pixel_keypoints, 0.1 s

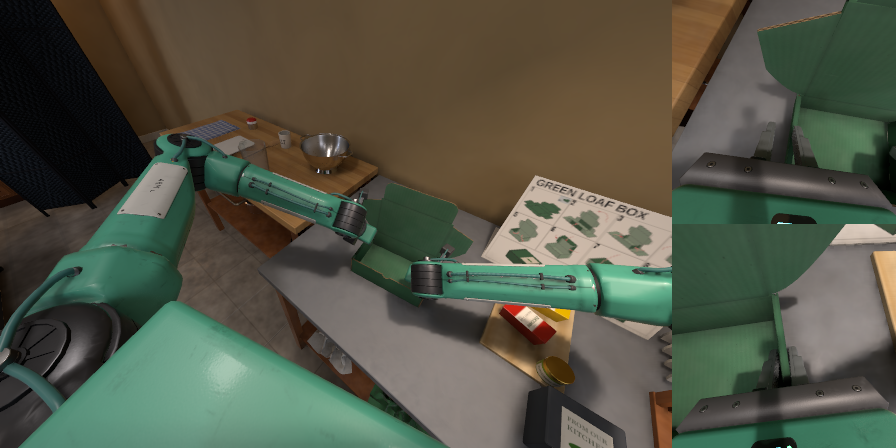R 283 178 688, 37 26 89, 83 33 -45, 16. L 79 33 723, 23 21 95, 85 44 -31, 26. Base. Head 24 45. Camera 648, 0 -70 -71

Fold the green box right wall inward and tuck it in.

R588582510587582502595588507 L517503501 B500500500
